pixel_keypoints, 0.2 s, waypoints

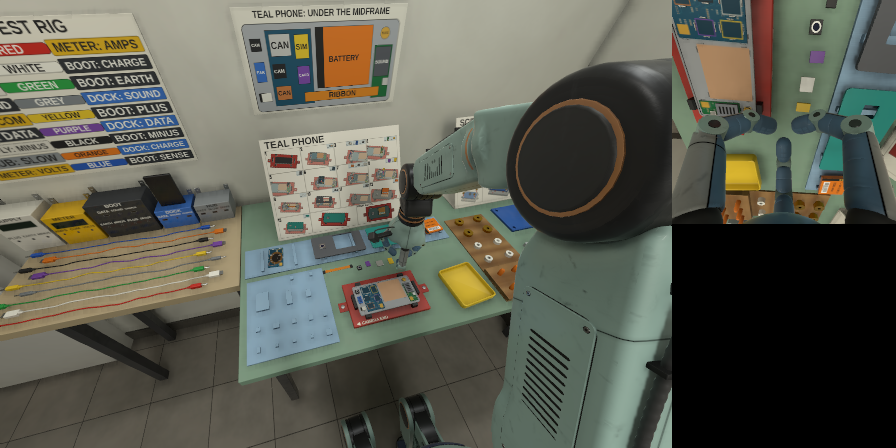R 172 93 674, 0 71 70, 20 -69 70, 20, tips 0 -17 133, 16 9 132, -16 9 133. Base. Head -14 46. Camera 1396, 0 -70 -72

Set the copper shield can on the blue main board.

R574498545564550546566537535t500500500i500500500m499500500 E500500
